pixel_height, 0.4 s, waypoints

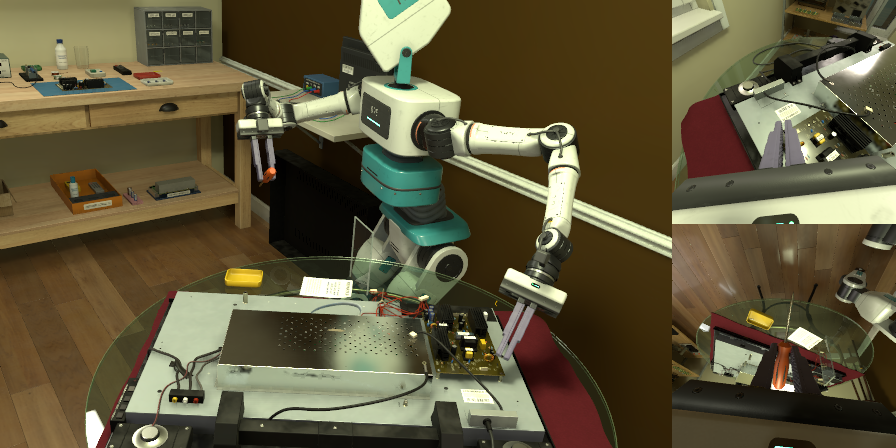R -160 639 1693, 21 82 -54, 93 0 36, 26. L 396 756 1061, -44 69 -58, -87 -18 46, 5. Base. Camera 888, 3 42 91, 100 -6 0

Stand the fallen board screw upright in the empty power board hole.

R265175249500500500475 L505351135468508503495 B500500500
